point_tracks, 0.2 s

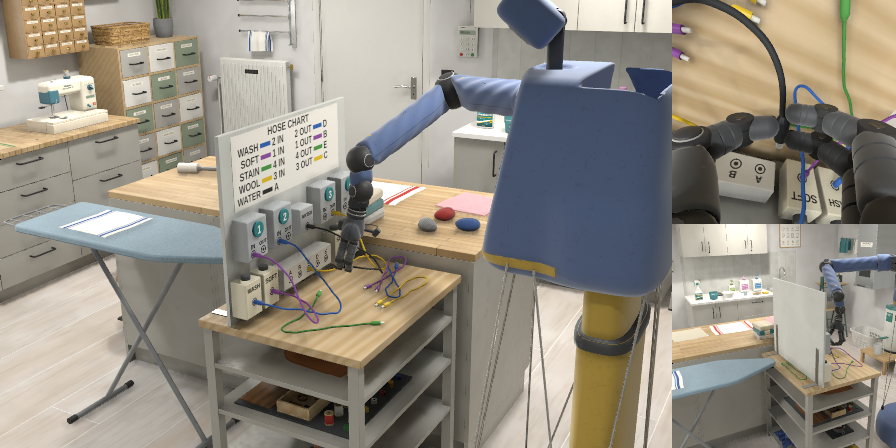R 31 140 2660, -18 92 35, -23 31 -92, 5, tips 0 -17 158, 15 11 160, -15 12 160. Base. Camera 1134, -2 -95 -32
0: (351.5, 232.2, 2.618)
1: (345.5, 265.2, 2.672)
2: (343.8, 268.0, 2.649)
3: (0.000, -0.017, 0.158)
4: (0.015, 0.011, 0.160)
5: (-0.015, 0.012, 0.160)
base: (0.000, 0.000, 0.000)

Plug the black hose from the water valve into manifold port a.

0: (336.7, 230.8, 2.645)
1: (332.4, 263.3, 2.700)
2: (330.0, 265.5, 2.683)
3: (0.000, -0.007, 0.153)
4: (0.015, 0.003, 0.156)
5: (-0.015, 0.004, 0.156)
